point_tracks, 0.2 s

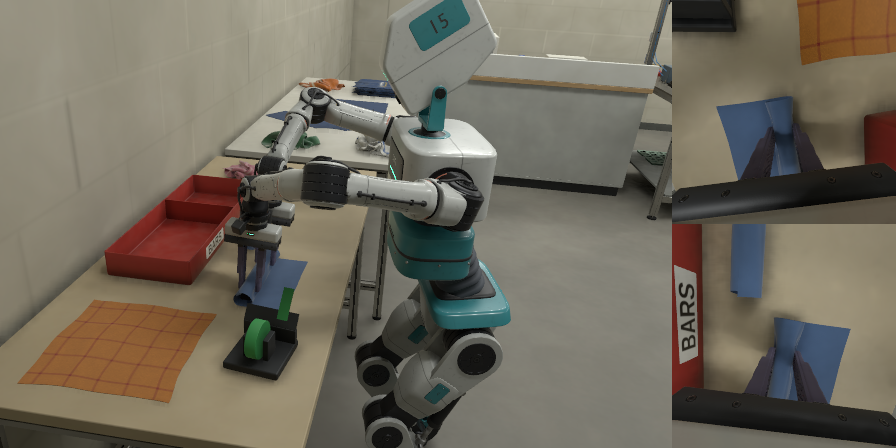R -192 94 1547, -12 90 42, 98 17 -10, 31. L -214 150 1422, -12 90 42, -98 -18 10, 31. Base. Camera 770, 5 -91 -42
0: (267.4, 217.7, 1.496)
1: (255.4, 255.9, 1.549)
2: (273.5, 259.3, 1.544)
10: (251.9, 240.7, 1.371)
11: (239.3, 281.4, 1.424)
12: (258.9, 285.2, 1.419)
base: (0.000, 0.000, 0.000)

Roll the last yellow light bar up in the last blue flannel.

0: (272.5, 218.6, 1.494)
1: (255.4, 254.4, 1.547)
2: (272.2, 259.6, 1.545)
10: (257.5, 241.8, 1.369)
11: (239.4, 279.9, 1.422)
12: (257.7, 285.6, 1.420)
